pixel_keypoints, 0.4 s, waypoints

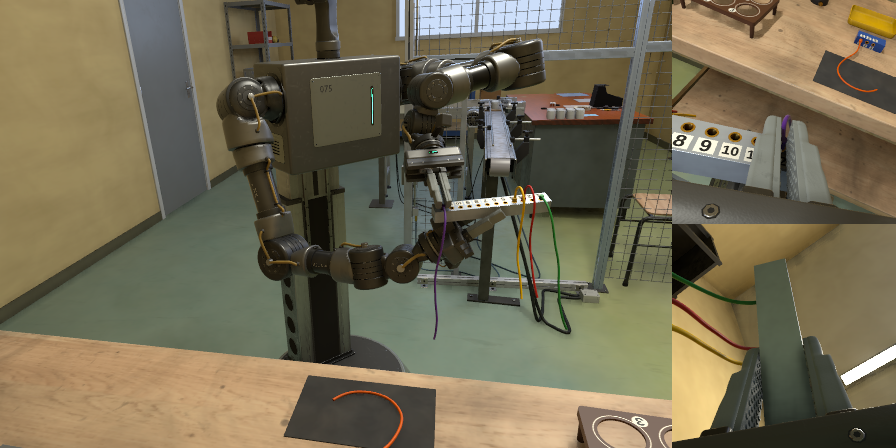R 306 -27 895, 79 -52 -33, -5 -58 81, 30. L 202 -45 876, 7 78 -62, -100 8 0, 7. Camera 494, -5 -93 -36

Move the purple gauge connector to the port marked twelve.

R602521497658480512655471485 L595390491601456491612455492
